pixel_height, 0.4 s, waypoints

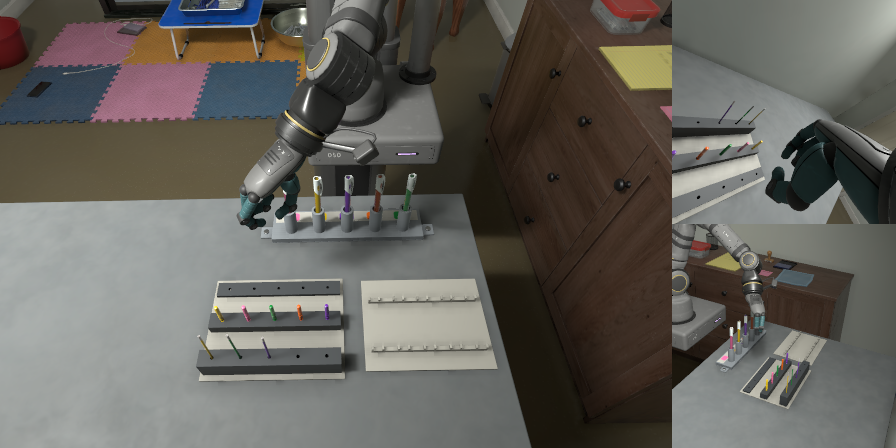R -98 437 349, -10 99 -8, -81 -13 -57, 7, tips 15 25 90, 15 53 92, 5 36 62. Base. Camera 602, -1 79 62, 100 2 0

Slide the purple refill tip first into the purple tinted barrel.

R257309146502535498500t500500500i500500500m500500500 B500500500
